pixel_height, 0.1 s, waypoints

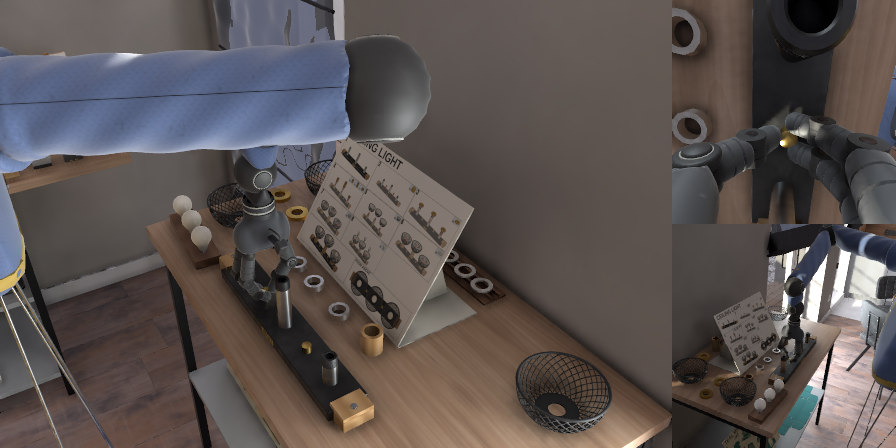R -152 820 1010, 0 100 1, -86 1 -52, 4, tips 0 -14 176, 15 10 178, -15 15 177. Base. Camera 877, -1 55 83, 100 2 0

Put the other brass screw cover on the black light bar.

R266286057500500500496t500506498i500497499m500494498 B500500500
